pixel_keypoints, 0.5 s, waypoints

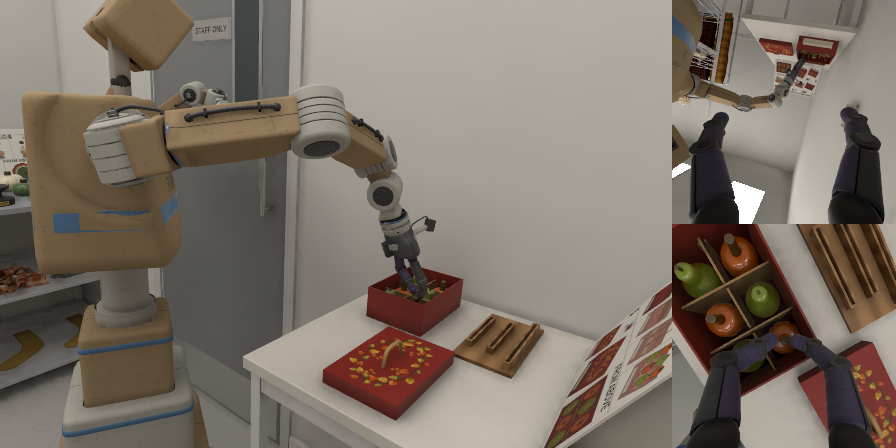R 171 142 952, 32 89 33, 35 22 -91, 13, tips 0 -15 145, 0 15 146. L -256 -259 1272, 55 55 -62, 69 12 71, 126, tips 0 75 146, 0 -74 147. Base. Camera 450, 5 -97 -25

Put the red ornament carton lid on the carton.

R569494463577571458578582449t500497500i500503500 L394339500431374500388353500 B500500500
